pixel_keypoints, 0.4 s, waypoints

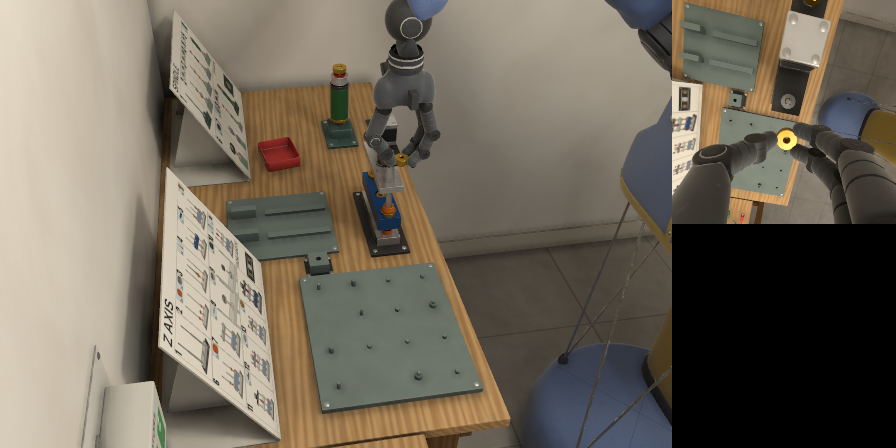R 120 -129 1290, 1 77 63, 95 -20 23, 17, tips 0 -20 176, 15 20 178, -15 19 177. Base. Camera 976, 0 -77 -64

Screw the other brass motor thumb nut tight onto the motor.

R561280506553369507563365506t500508497i500493498m500494499 B500500500
